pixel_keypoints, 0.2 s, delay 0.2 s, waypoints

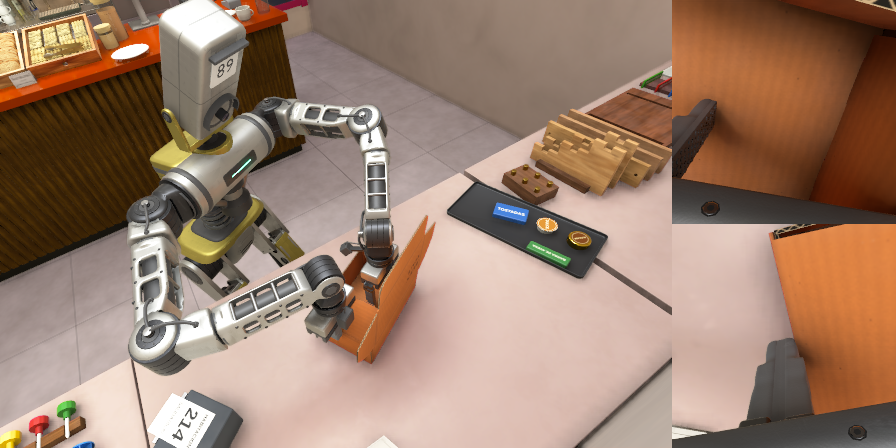R 0 237 794, 11 69 72, 54 -64 54, 0. L 120 163 957, 13 68 72, 53 -66 53, 97. Base. Camera 829, -12 -69 -72

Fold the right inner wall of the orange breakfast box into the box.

R497601489496663477511630504 L541556512554568513533623514 B499500500
